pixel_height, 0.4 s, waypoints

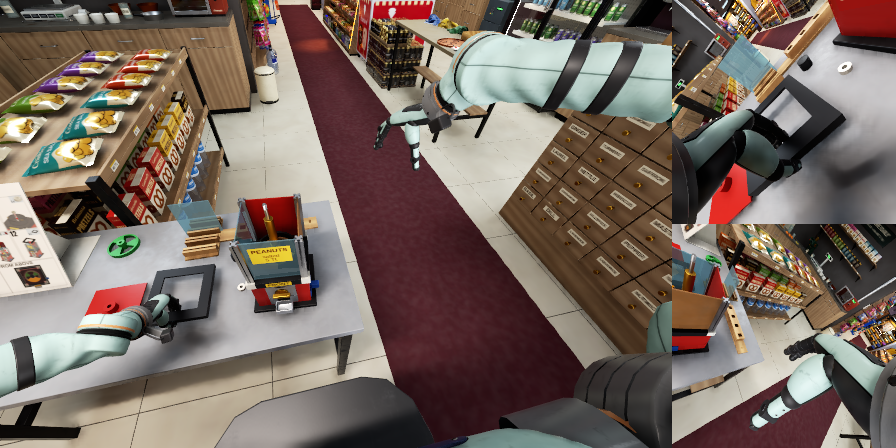R 127 286 439, 0 100 0, -66 0 75, 81, tips 13 -10 103, 18 89 104, 3 90 105. L -398 629 230, 1 100 0, 21 0 -98, 17, tips 13 -24 104, 18 -54 105, 3 -53 105. Base. Head -12 45. Camera 668, 1 75 66, 100 -1 0

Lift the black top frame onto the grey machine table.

R395154382t500500500 L177320015500498497485t501493498i500505498m500502499 B500500500 E501500
